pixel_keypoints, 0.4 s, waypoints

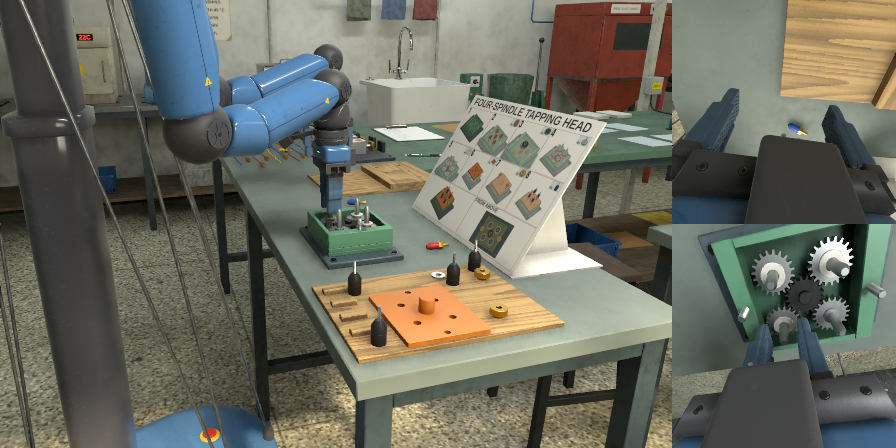R -10 -40 1124, 0 94 33, 30 31 -90, 30. L -21 -187 1444, 0 94 33, 98 -7 20, 94. Base. Camera 415, 0 -94 -33

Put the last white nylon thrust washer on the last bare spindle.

R520350467517437473522448464 B500500500
